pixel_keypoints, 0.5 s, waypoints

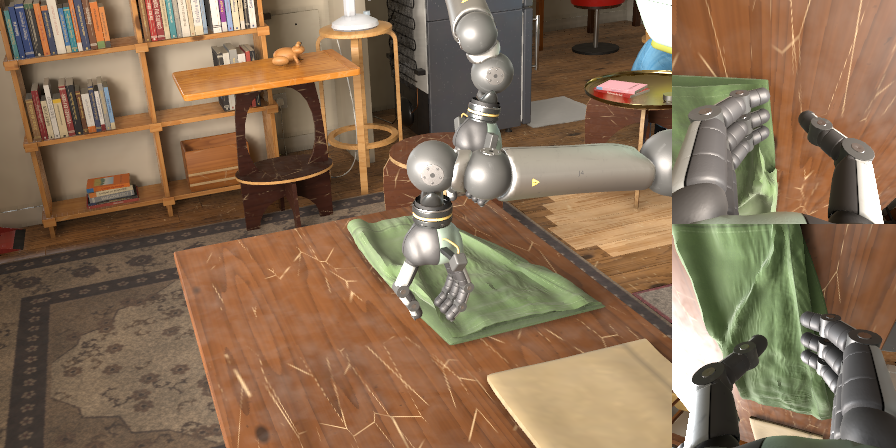R 248 -59 1589, -16 93 33, 92 3 38, 35, tips 0 -27 145, 23 25 147, 0 25 147, -23 25 147. L 150 130 1301, 4 91 40, -96 14 -24, 30, tips 0 25 145, 23 -23 146, 0 -23 146, -23 -23 147. Base. Camera 1509, -8 -91 -41

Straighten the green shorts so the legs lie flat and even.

R666409453645505456672499458t500496500i500503500m500503500r500503500 L594518500578626499610617500t500500500i500500500m500500500r500499500 B500500500
